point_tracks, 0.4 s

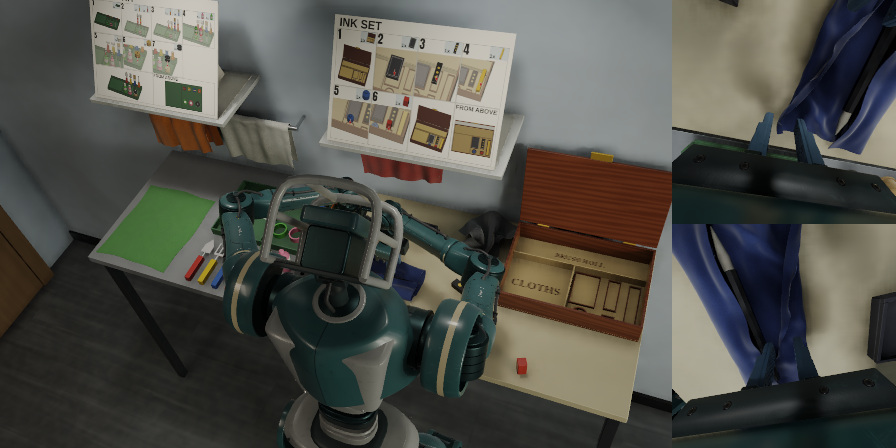R 161 112 1852, 14 65 75, 46 -71 53, 26. L 58 49 1932, 15 65 74, -39 73 -56, 30. Base. Camera 1512, -15 -65 -75
0: (389.7, 236.0, 1.762)
1: (389.8, 269.7, 1.840)
2: (396.6, 257.2, 1.864)
10: (349.6, 212.4, 1.843)
11: (351.9, 246.3, 1.918)
12: (358.4, 233.4, 1.946)
base: (0.000, 0.000, 0.000)

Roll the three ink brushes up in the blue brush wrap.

0: (389.6, 239.6, 1.775)
1: (389.7, 272.9, 1.852)
2: (396.5, 260.5, 1.877)
10: (349.8, 215.8, 1.854)
11: (352.1, 249.4, 1.930)
12: (358.5, 236.5, 1.958)
